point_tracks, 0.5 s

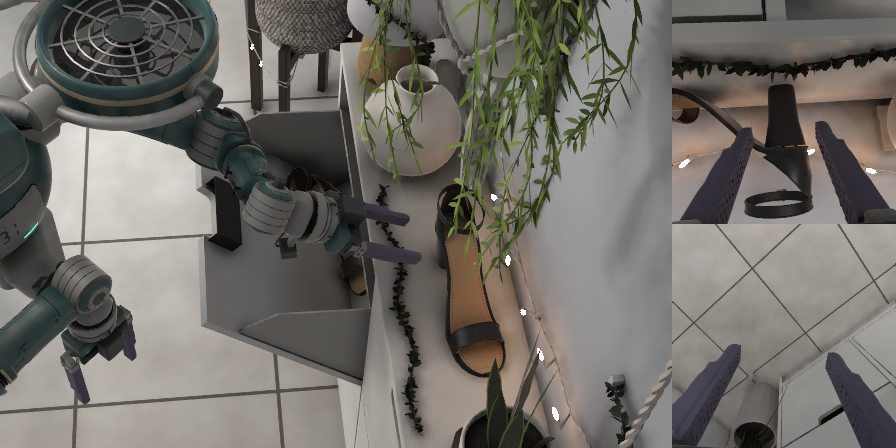R -327 213 1516, -4 60 80, 63 -61 49, 80. L 100 20 1526, 83 18 53, -21 -78 59, 58. Camera 2197, 4 -60 -80
0: (93.5, 328.2, 1.421)
1: (79.5, 396.4, 1.492)
2: (130.8, 348.9, 1.541)
10: (335.7, 221.8, 1.462)
11: (398.3, 215.9, 1.549)
12: (411.6, 258.9, 1.503)

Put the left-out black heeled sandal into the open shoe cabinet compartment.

0: (93.4, 328.7, 1.422)
1: (79.4, 396.7, 1.493)
2: (130.7, 349.2, 1.542)
10: (375.4, 233.9, 1.500)
11: (434.2, 226.1, 1.587)
12: (448.8, 268.5, 1.542)
